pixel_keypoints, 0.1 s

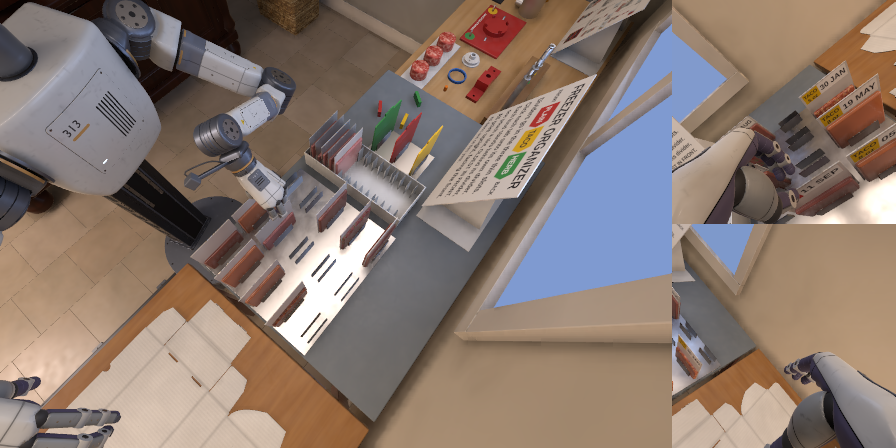R -335 224 385, -1 35 94, 93 35 -12, 96, tips 15 -12 123, 21 106 124, 4 106 125, -13 107 122, -28 104 102. L -165 -35 773, -1 35 94, -77 -60 22, 15, tips 15 -32 125, 24 -62 126, 7 -62 125, -10 -40 66, -21 -39 60. Base. Camera 906, 1 -35 -94

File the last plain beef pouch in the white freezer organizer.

R133804500 L422448503427473504439488502t500500500i500499500m500500500r500500500l500500500
